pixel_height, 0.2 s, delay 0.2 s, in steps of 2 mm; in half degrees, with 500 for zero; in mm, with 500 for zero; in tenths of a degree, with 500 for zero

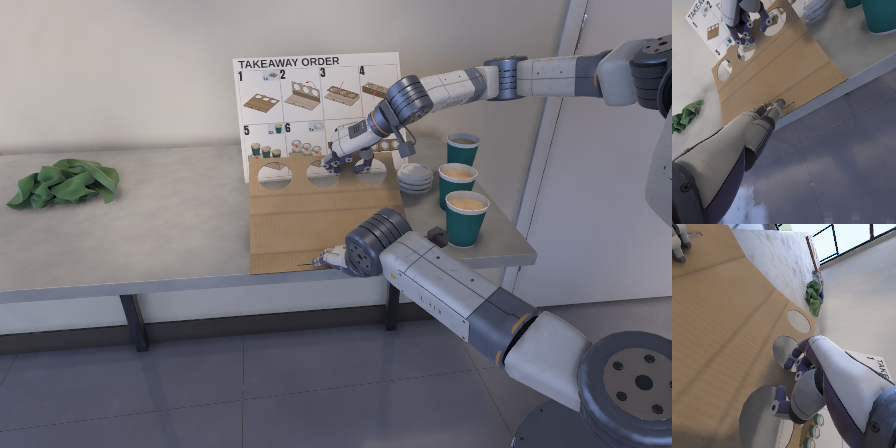R 23 443 936, -8 90 43, -99 -3 -13, 17, tips 17 24 107, 18 67 108, 6 45 63, -10 43 56, -22 42 51. L 37 535 628, -3 100 4, 30 5 -95, 30, tips 56 -104 75, 27 -144 97, 5 -153 102, -17 -145 98, -39 -120 89. Base. Camera 1279, 0 52 85, 100 0 0

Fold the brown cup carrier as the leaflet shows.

R347154446526500503485t501503499i501494498m500500500r500500500l500500500 L356300367495500497486t499500500i500500500m500517515r500500500l499498497 B500500500
